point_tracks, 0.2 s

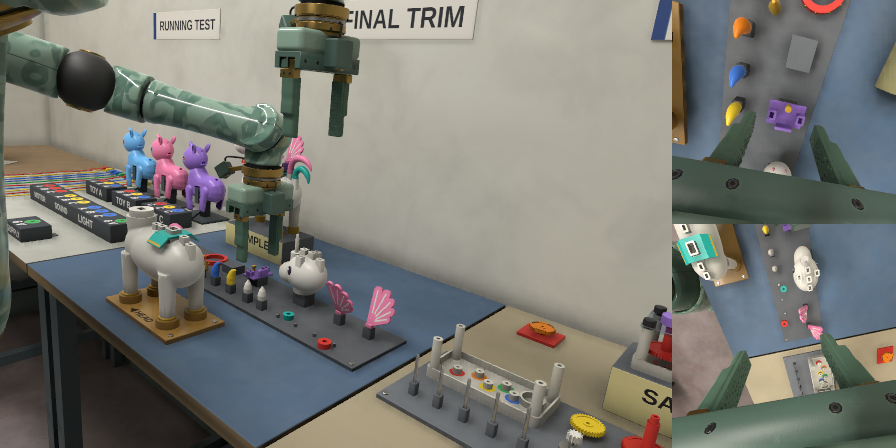R -29 -129 691, -8 96 26, 68 -14 72, 76. L -137 48 903, -9 96 25, 67 -13 73, 60. Base. Camera 355, 8 -96 -25
0: (319.6, 32.5, 0.660)
1: (286.6, 126.9, 0.656)
2: (337.2, 126.8, 0.725)
10: (260.8, 183.3, 0.873)
11: (274.3, 246.6, 0.932)
12: (238.7, 254.1, 0.874)
base: (0.000, 0.000, 0.000)

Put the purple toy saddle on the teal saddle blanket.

0: (319.3, 32.3, 0.660)
1: (286.2, 126.7, 0.656)
2: (336.9, 126.7, 0.725)
10: (261.2, 187.8, 0.875)
11: (275.3, 250.3, 0.936)
12: (239.9, 258.6, 0.878)
